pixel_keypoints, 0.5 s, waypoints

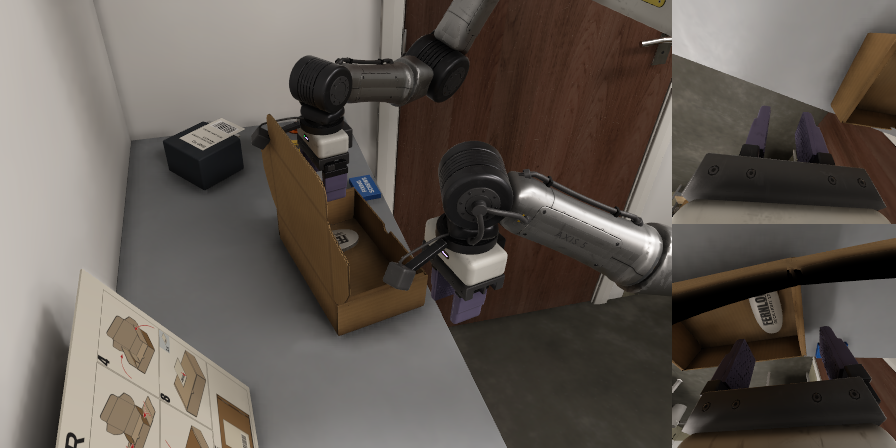R -22 -77 998, 1 78 62, -42 -56 71, 80. L 150 94 736, 1 79 62, -42 -56 72, 34. Base. Camera 686, -1 -78 -62

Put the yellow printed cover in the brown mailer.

R470275581482388575464348576 L630498500
